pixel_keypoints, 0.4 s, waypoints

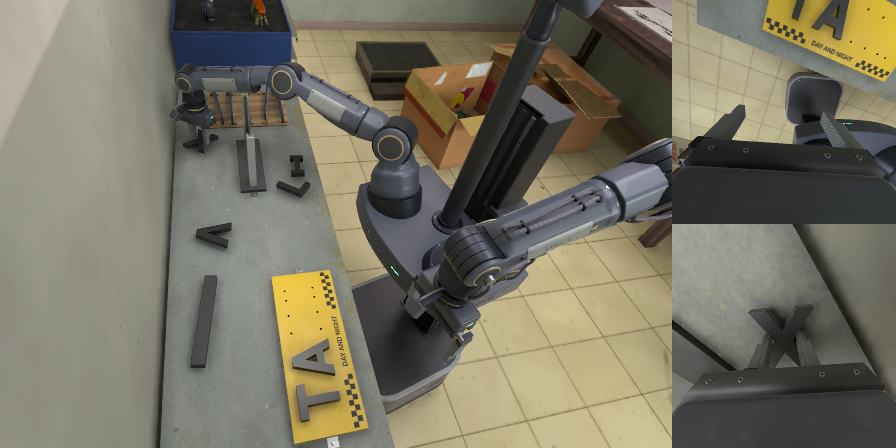R -455 -285 1368, -11 65 75, -93 -33 15, 34. L 177 191 761, -11 65 75, -46 -70 54, 110. Base. Camera 919, 11 -65 -75

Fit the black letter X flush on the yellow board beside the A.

R358320487369370489359364487 L613600500573609500613696500 B500500500
